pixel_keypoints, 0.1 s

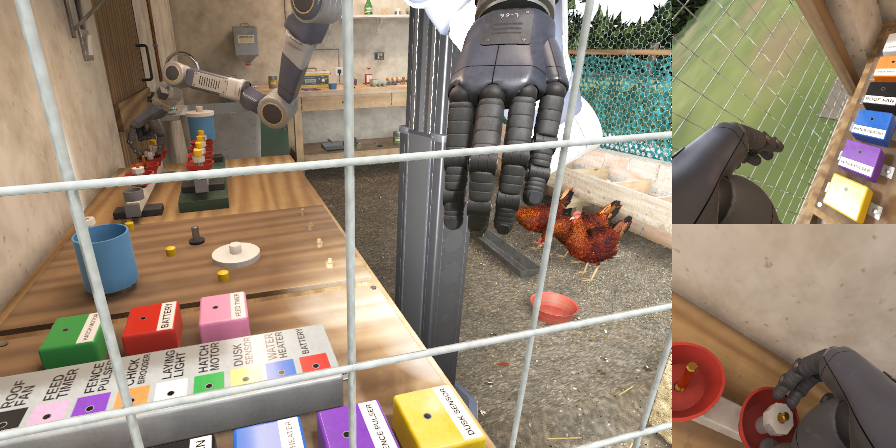R -546 -212 1276, 2 92 38, -99 7 -12, 37, tips 15 21 125, 24 72 126, 6 72 125, -10 41 64, -22 40 58. L 111 -28 357, 3 93 38, 37 -36 86, 96, tips 15 12 123, 21 -106 124, 4 -106 125, -13 -107 122, -28 -104 102. Base. Camera 1221, -2 -93 -38

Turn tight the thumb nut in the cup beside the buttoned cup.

R306328501322389507306392493t500506500i500494500m500495500r500500501l501500501 L649209500
